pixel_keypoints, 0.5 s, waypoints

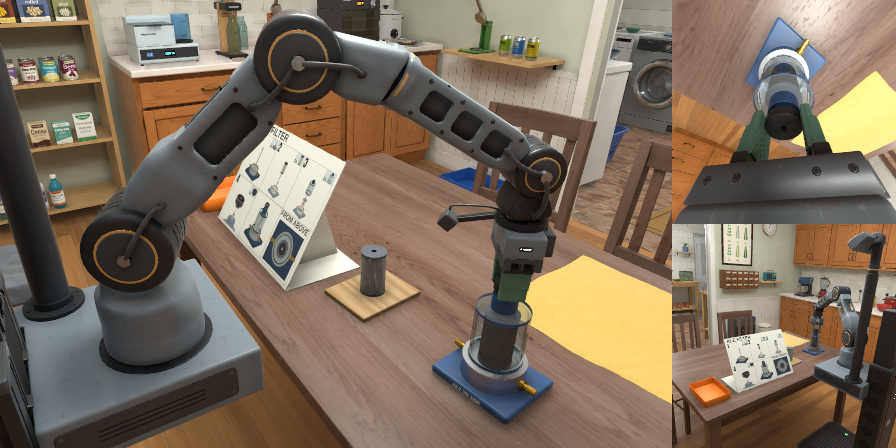R 261 90 752, 0 89 45, 11 -45 89, 39. Base. Camera 1358, 0 -90 -45

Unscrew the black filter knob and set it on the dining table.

R683477499687591519654579478 B500500500
